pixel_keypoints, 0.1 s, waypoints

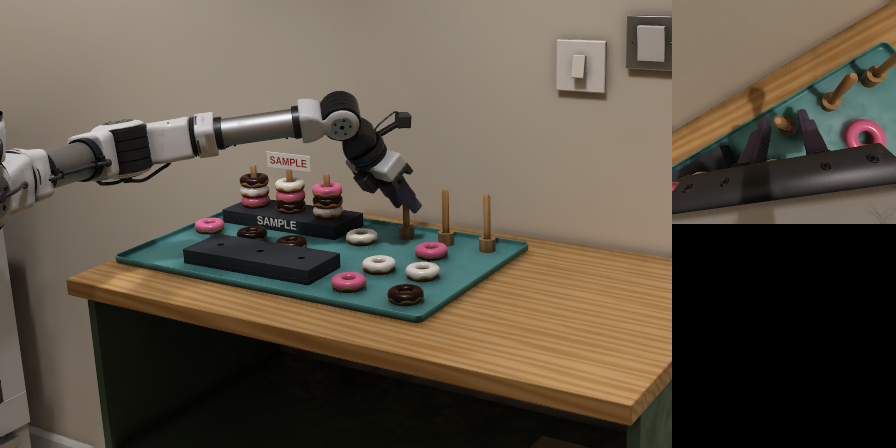R 123 -38 1987, 52 63 57, 60 21 -78, 36. Camera 624, -5 -95 -29

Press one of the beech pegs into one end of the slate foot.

R537406504561468503581477503
